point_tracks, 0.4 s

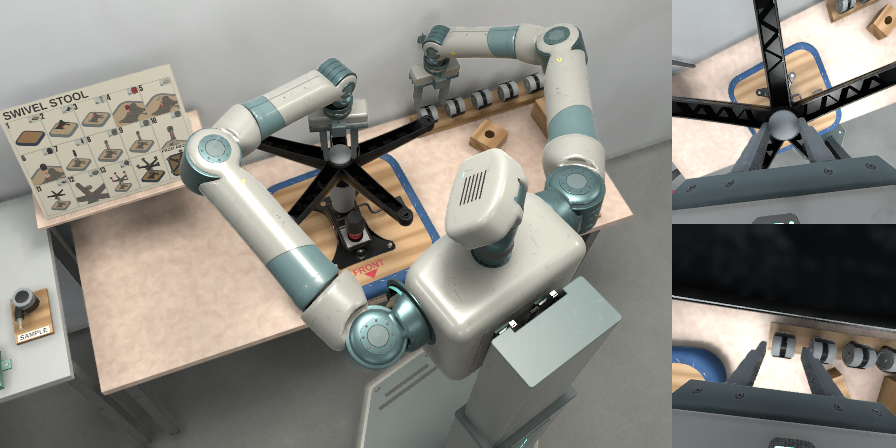R 269 -349 2105, 2 45 90, 94 -30 13, 64. L 9 -168 1721, 4 49 87, 100 -9 0, 53. Base. Camera 1784, -4 -49 -87
0: (432.5, 75.7, 1.997)
1: (414.6, 105.9, 2.099)
2: (441.8, 97.7, 2.110)
10: (337.0, 120.6, 1.617)
11: (354.5, 150.5, 1.721)
12: (323.5, 153.2, 1.721)
base: (0.000, 0.000, 0.000)

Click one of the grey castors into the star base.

0: (430.4, 84.5, 2.031)
1: (413.2, 113.6, 2.134)
2: (439.9, 105.4, 2.144)
10: (336.9, 119.2, 1.613)
11: (358.8, 149.0, 1.717)
12: (318.9, 152.4, 1.717)
